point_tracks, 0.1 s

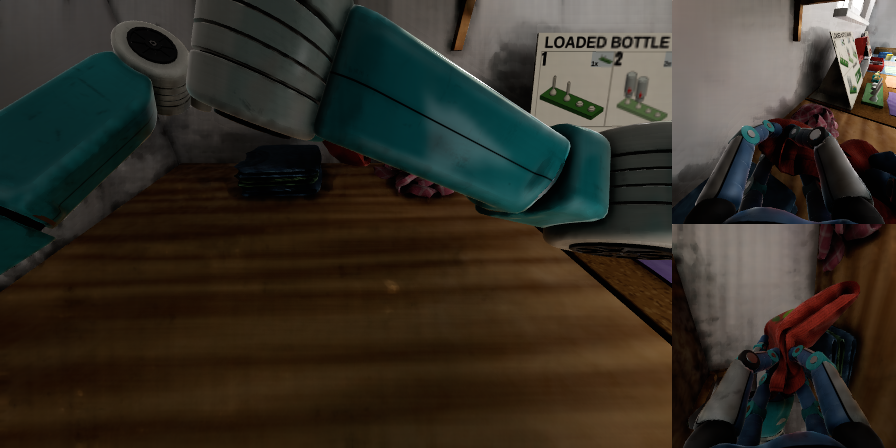R -23 -160 314, 5 -34 94, -72 64 27, 8, tips 0 -11 124, 11 0 125, 0 10 124, -11 0 125. L -37 -214 384, 80 -18 58, 53 -25 -81, 8, tips 0 10 124, 12 0 124, 0 -11 125, -11 0 124. Base. Head -11 37. Camera 996, 0 -80 -61
0: (303.2, 90.7, 0.202)
1: (325.6, 101.0, 0.311)
2: (311.6, 116.6, 0.318)
3: (0.000, -0.011, 0.124)
4: (0.011, 0.000, 0.125)
5: (0.000, 0.010, 0.124)
6: (-0.011, 0.000, 0.125)
10: (240.1, 86.1, 0.315)
11: (316.8, 92.4, 0.372)
12: (309.6, 103.8, 0.395)
13: (0.000, 0.010, 0.124)
14: (0.012, 0.000, 0.124)
15: (0.000, -0.011, 0.125)
16: (-0.011, 0.000, 0.124)
base: (0.000, 0.000, 0.000)
head: (-0.200, 0.649)

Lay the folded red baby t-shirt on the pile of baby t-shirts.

0: (303.1, 90.9, 0.201)
1: (323.4, 103.4, 0.311)
2: (313.4, 114.5, 0.317)
3: (0.000, 0.006, 0.114)
4: (-0.015, 0.000, 0.109)
5: (0.000, -0.013, 0.110)
6: (0.014, 0.000, 0.109)
10: (240.4, 86.3, 0.315)
11: (315.9, 94.3, 0.376)
12: (310.7, 102.5, 0.392)
13: (0.000, -0.007, 0.114)
14: (-0.011, 0.000, 0.110)
15: (0.000, 0.015, 0.109)
16: (0.011, 0.000, 0.109)
base: (0.032, 0.000, -0.007)
